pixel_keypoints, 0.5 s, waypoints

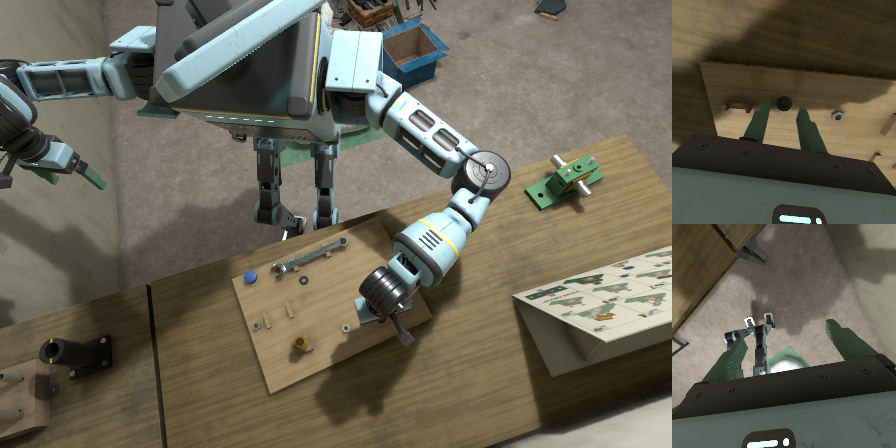R -590 -97 895, 8 42 90, -98 -11 14, 110. L 105 212 917, 8 42 90, -96 28 -5, 38. Base. Camera 973, -8 -41 -91

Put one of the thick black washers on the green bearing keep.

R201388500267439500216431500 L545620524532642521555632521 B500500500
